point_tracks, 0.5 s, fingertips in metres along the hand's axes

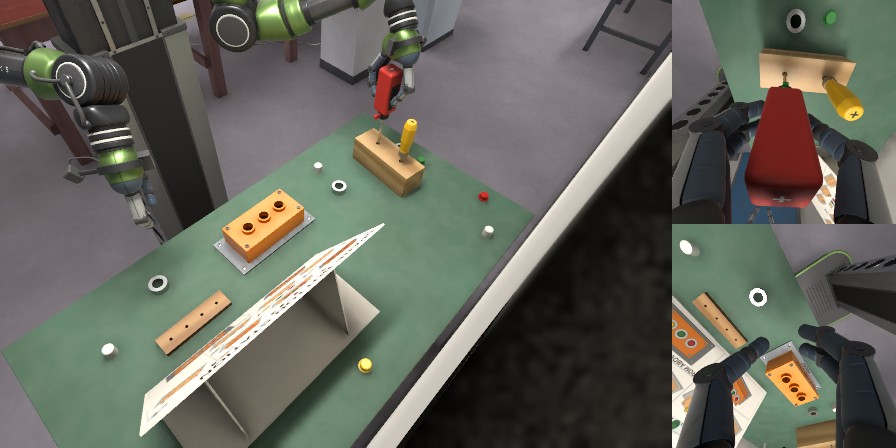R -350 -23 721, -6 61 79, -37 -75 55, 32, tips 0 -25 146, 12 24 147, -12 24 146. L 119 -301 915, -19 68 71, 64 63 -43, 35, tips 0 26 144, 12 -26 146, -12 -26 146. Base. Camera 1604, 6 -61 -79
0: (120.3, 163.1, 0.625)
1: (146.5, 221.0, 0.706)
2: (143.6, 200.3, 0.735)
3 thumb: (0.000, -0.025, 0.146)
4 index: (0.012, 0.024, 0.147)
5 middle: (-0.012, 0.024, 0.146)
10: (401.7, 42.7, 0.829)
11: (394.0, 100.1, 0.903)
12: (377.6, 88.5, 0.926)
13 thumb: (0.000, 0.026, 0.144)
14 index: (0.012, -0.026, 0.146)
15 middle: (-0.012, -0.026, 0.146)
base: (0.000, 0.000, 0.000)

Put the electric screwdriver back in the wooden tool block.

0: (120.2, 163.1, 0.625)
1: (146.4, 221.1, 0.706)
2: (143.5, 200.3, 0.735)
10: (398.6, 57.7, 0.856)
11: (389.3, 110.8, 0.932)
12: (377.6, 102.3, 0.950)
13 thumb: (0.000, -0.007, 0.130)
14 index: (0.012, 0.004, 0.133)
15 middle: (-0.012, 0.003, 0.134)
